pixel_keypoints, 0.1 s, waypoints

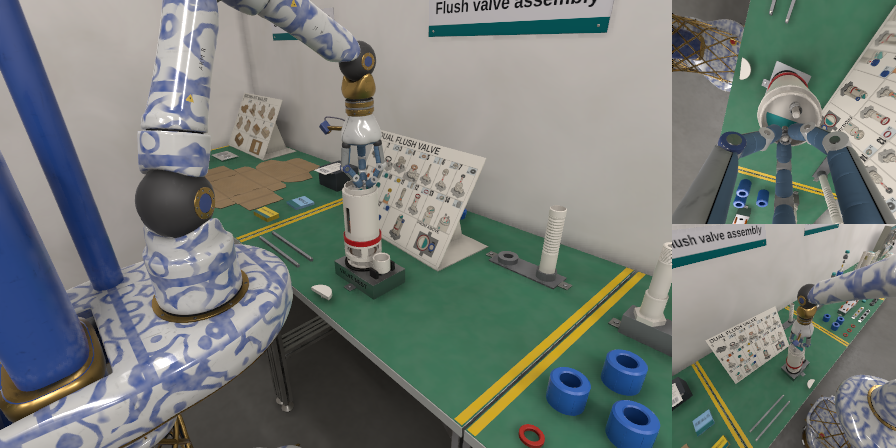R 62 -98 914, 8 89 45, 87 -28 40, 10, tips 0 -11 146, 12 7 146, -12 7 146. Base. Camera 593, -8 -89 -45

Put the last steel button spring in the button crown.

R523355500520436499533430502t500497500i503501500m498501500 B500500500
